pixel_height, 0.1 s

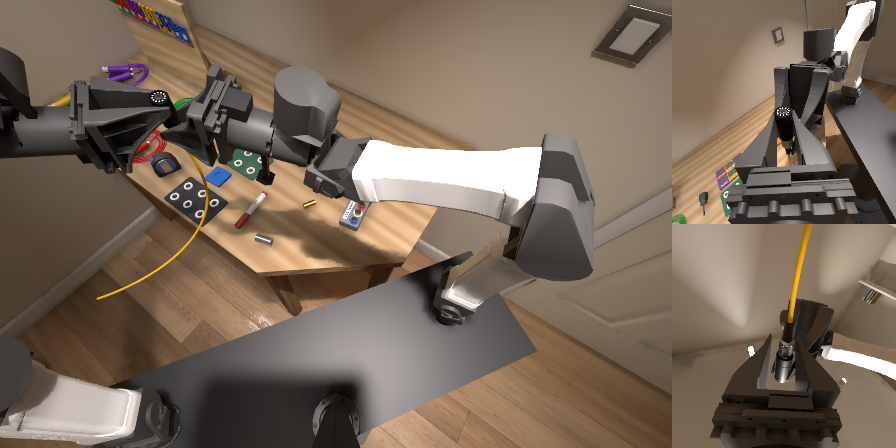R -228 277 313, -96 -23 15, -18 10 -98, 33. L -221 229 302, 91 25 33, 29 16 -94, 22. Camera 689, 0 87 49, 100 0 0

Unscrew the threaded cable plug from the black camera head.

R174128411508457495500 L158103459500500500490
